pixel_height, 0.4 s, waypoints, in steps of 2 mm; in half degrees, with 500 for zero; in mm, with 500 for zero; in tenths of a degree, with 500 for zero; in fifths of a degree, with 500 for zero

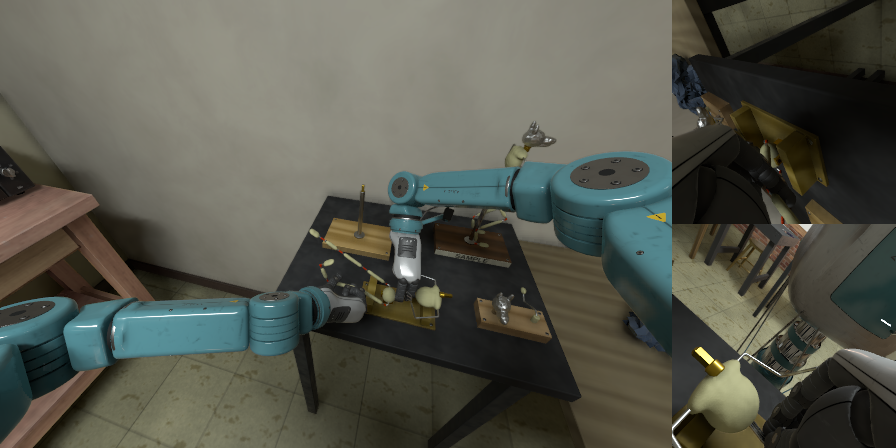R 149 467 325, 4 100 -4, -24 -3 -97, 0, tips 15 46 124, 21 54 126, 4 53 125. L 22 445 331, 9 37 93, -91 -35 23, 12, tips 10 -27 124, 16 -64 125, 6 -44 67. Base. Head -6 40. Camera 1379, 0 64 77, 100 0 0

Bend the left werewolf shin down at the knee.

R403293453500500500500t501505499i499494498m500498500 L346286462488499465488t506490498i500508498m500499496 B500500500 E501500
